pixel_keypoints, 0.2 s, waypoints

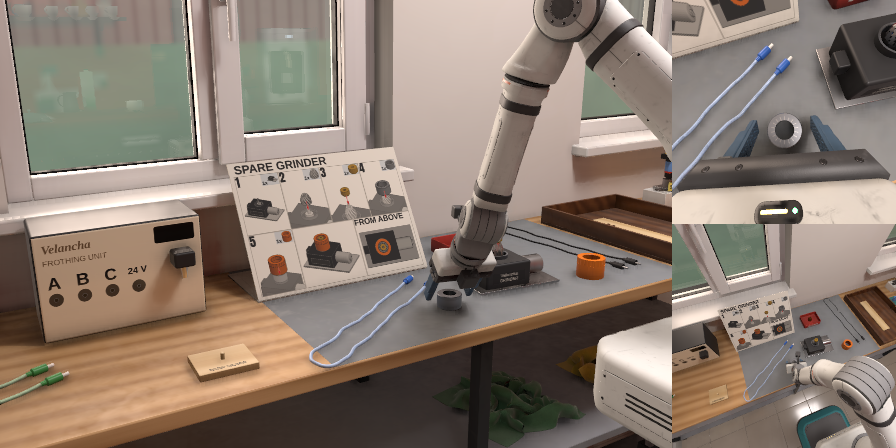R 224 133 1335, -14 62 77, 97 -8 24, 74. Base. Camera 525, -2 -96 -27

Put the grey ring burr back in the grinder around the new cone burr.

R628551501 B500500500
